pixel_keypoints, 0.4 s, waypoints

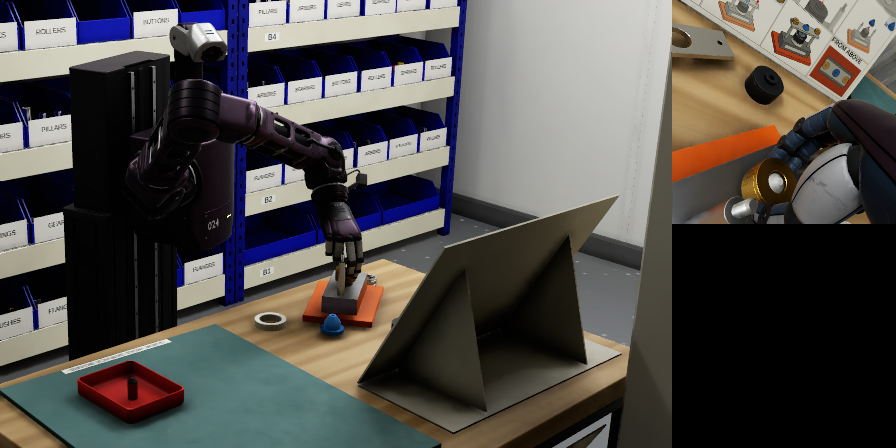R 17 78 1957, -4 95 31, 39 30 -87, 30, tips 12 17 104, 20 59 105, 5 59 105, -9 36 47, -18 35 42. Base. Camera 759, 4 -95 -31

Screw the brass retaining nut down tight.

R513467500498557500520572500t500494500i500506500m500506500r500499500l501499501 B500500500
